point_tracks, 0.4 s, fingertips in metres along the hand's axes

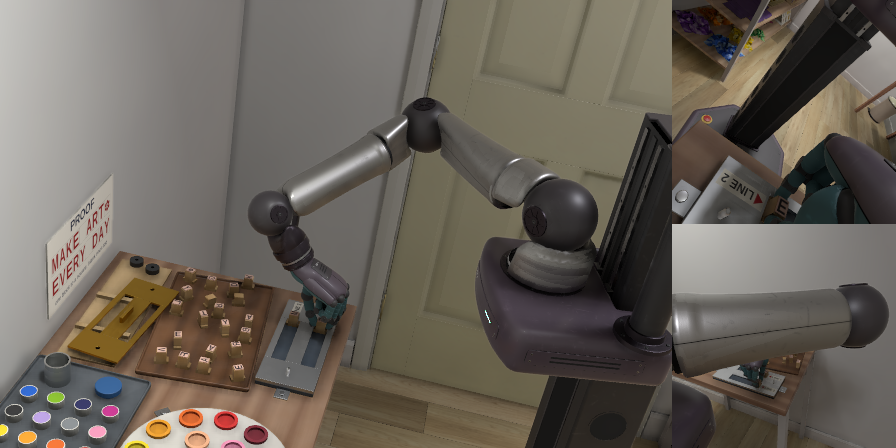R -24 175 1626, -13 86 50, 97 21 -11, 5, tips 15 32 124, 16 60 125, 7 44 64, -10 41 58, -21 41 53. Base. Camera 1005, 14 -85 -51
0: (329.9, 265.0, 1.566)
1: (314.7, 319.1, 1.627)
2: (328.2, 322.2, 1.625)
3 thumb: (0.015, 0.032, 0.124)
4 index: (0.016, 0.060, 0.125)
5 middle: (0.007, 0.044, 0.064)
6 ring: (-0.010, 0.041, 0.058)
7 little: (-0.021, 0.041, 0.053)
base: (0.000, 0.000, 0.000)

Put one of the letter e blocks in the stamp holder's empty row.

0: (330.5, 263.6, 1.565)
1: (313.7, 317.5, 1.626)
2: (330.1, 321.2, 1.623)
3 thumb: (0.015, 0.028, 0.124)
4 index: (0.015, 0.064, 0.126)
